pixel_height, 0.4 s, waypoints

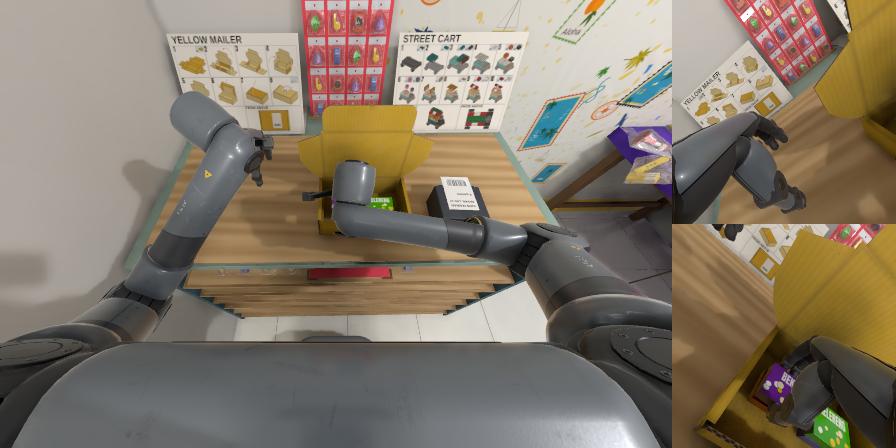R 18 498 380, 2 100 -1, -1 1 100, 46, tips 17 14 124, 26 77 125, 6 76 125, -15 76 121. L -189 407 424, 1 100 0, 2 0 -100, 73, tips 16 -2 124, 28 -91 125, 6 -91 125, -17 -91 121. Base. Head 0 58. Camera 550, 0 85 53, 100 0 0

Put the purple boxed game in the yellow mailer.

R341204046500500500503t500498500i500501500m500501500r500501500 L261166144500500500501t500500500i500500500m500500500r500500500 B500500500
